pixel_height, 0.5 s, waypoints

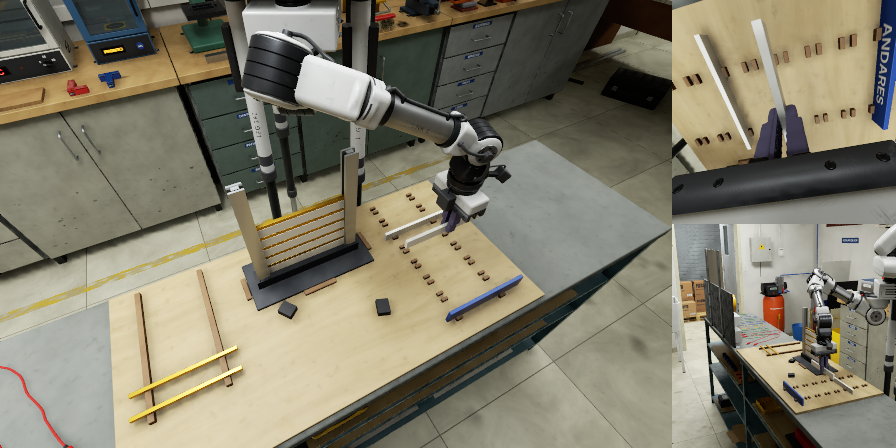R 248 578 498, 0 100 0, 45 0 -89, 7. Base. Camera 695, -1 75 66, 100 2 0

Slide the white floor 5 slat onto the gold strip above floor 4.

R416171283501500499493 B500500500
